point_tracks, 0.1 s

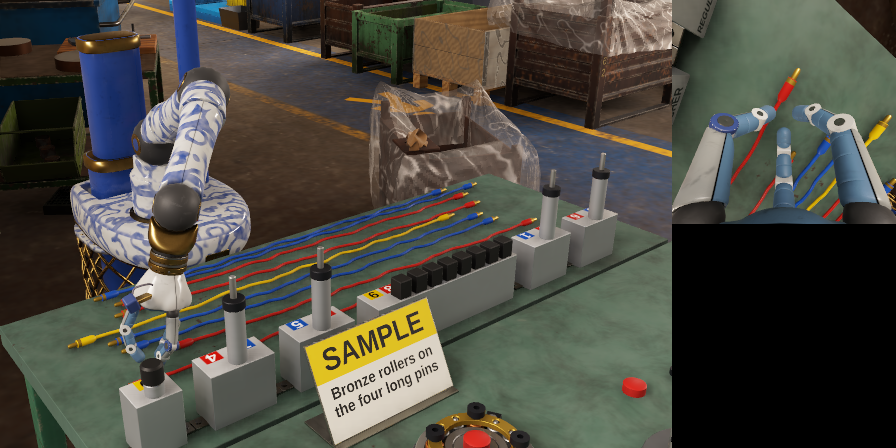R -296 212 1306, -20 95 24, -62 -32 72, 23, tips 0 -20 147, 17 10 147, -17 10 147. Base. Camera 764, -1 -91 -40
0: (163.2, 285.1, 1.277)
1: (158.3, 359.8, 1.291)
2: (146.1, 348.1, 1.322)
3: (0.000, -0.020, 0.147)
4: (0.017, 0.010, 0.147)
5: (-0.017, 0.010, 0.147)
base: (0.000, 0.000, 0.000)

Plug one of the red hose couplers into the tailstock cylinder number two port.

0: (164.5, 301.5, 1.282)
1: (158.9, 375.9, 1.295)
2: (147.3, 363.7, 1.327)
